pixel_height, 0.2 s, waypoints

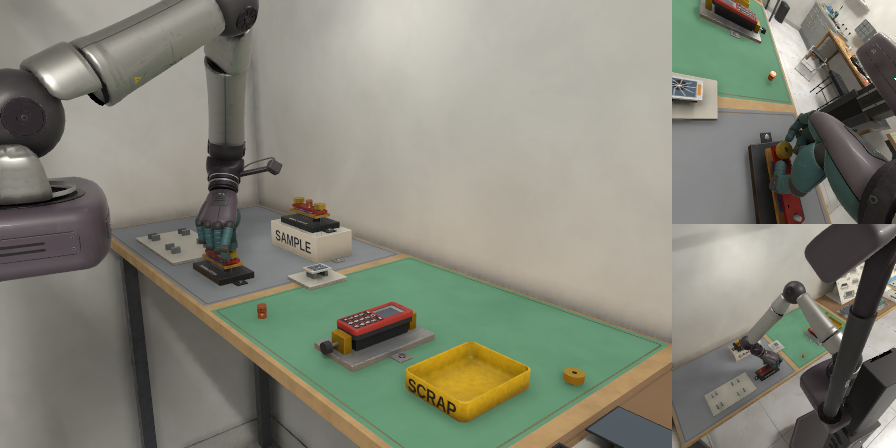R -215 339 1035, 0 100 0, -1 0 -100, 20, tips 17 23 106, 17 71 107, 7 44 70, -10 41 61, -22 40 56. Base. Camera 379, 0 25 97, 100 1 0

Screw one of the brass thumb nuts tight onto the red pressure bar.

R229259041500432500499t500500500i500500500m500500504r500500502l500500502 B500500500
